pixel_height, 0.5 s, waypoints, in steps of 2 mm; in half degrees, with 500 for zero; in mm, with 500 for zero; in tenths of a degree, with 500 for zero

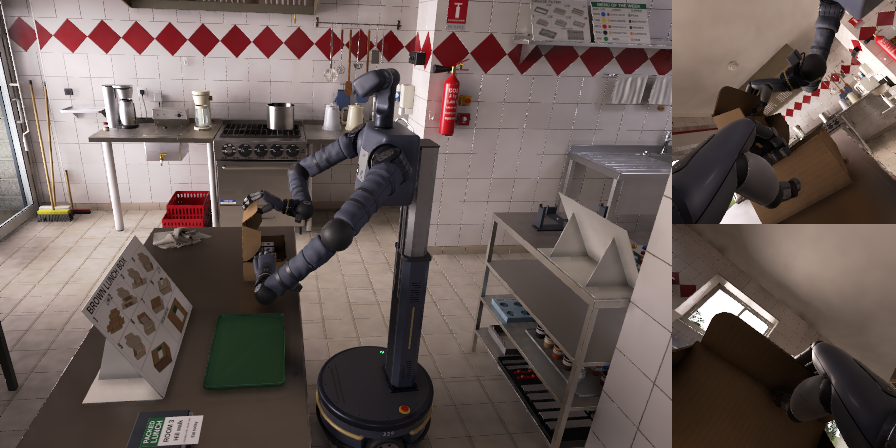R -314 629 1653, -90 41 -13, -41 -91 -7, 0, tips 15 39 123, 22 54 124, 3 53 126, -13 54 122, -28 56 110. L -211 794 1508, -12 56 82, 7 83 -55, 32, tips 15 -23 125, 21 -69 126, 4 -71 126, -13 -70 122, -28 -73 109. Base. Camera 1740, 1 38 93, 100 -3 0

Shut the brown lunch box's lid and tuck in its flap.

R244207558503500471517t500490501i500508501m500511500r500509500l500512499 L269268469498500499485t500500500i500503499m500511496r500500500l500500500
